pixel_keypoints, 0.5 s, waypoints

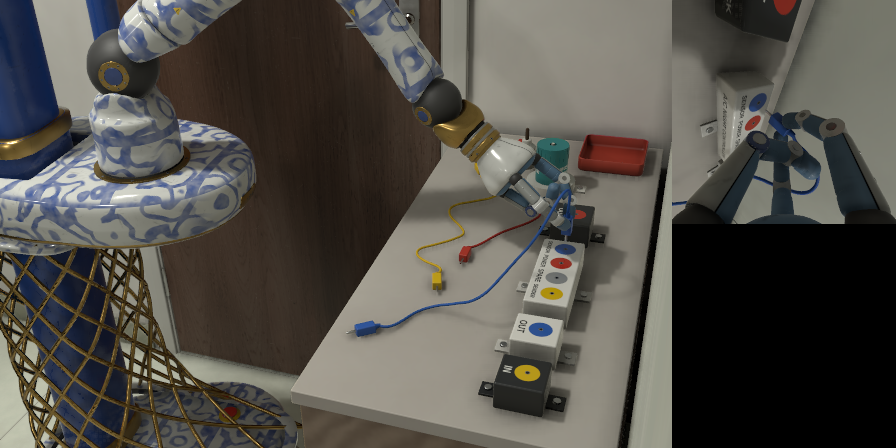R 332 -8 1229, 72 68 -11, 40 -54 -74, 19, tips 0 27 100, 9 1 143, -16 4 145. Base. Camera 712, -6 -87 -49

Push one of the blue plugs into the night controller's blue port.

R664418507720507502729494511t500500500i488499494m512498495
